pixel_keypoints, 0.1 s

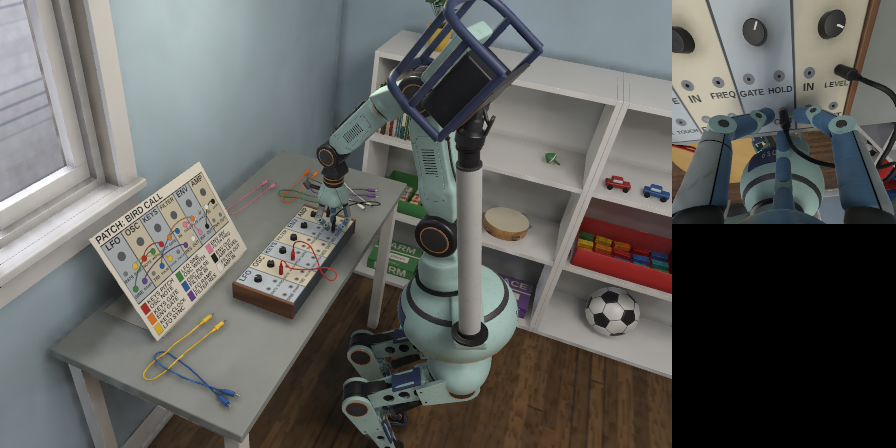R -7 0 1656, -1 79 61, 85 -32 41, 25, tips 0 -21 146, 18 10 146, -18 9 146. Base. Camera 1787, 7 -81 -58

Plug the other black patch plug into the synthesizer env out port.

R500448503492500501502495500t500500500i499500500m500500500
